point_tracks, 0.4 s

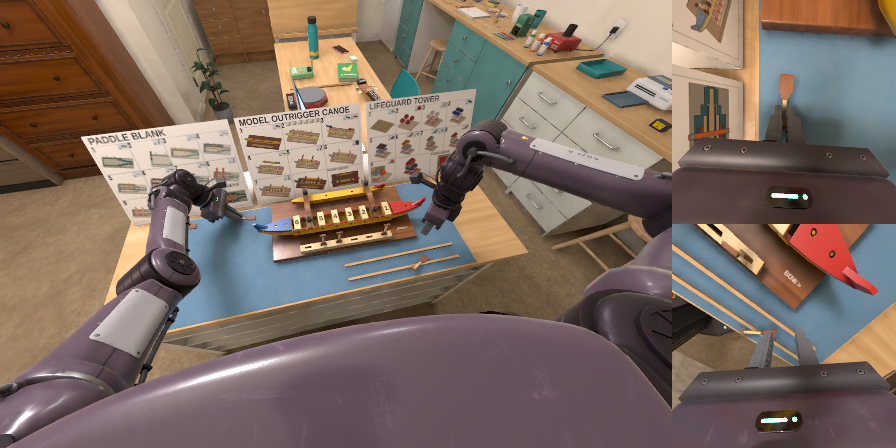R 269 7 657, 0 54 84, 56 -69 45, 30. L -348 -24 797, 45 43 78, 15 83 -54, 5. Base. Camera 683, 0 -54 -84
0: (443.5, 199.5, 0.556)
1: (423.5, 231.3, 0.646)
2: (429.9, 219.5, 0.668)
10: (206.9, 198.8, 0.703)
11: (236.8, 219.0, 0.790)
12: (237.4, 213.3, 0.804)
base: (0.000, 0.000, 0.000)

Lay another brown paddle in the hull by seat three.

0: (443.3, 199.4, 0.556)
1: (423.3, 231.2, 0.646)
2: (429.8, 219.4, 0.668)
10: (203.5, 190.4, 0.647)
11: (234.6, 210.2, 0.746)
12: (235.5, 204.8, 0.754)
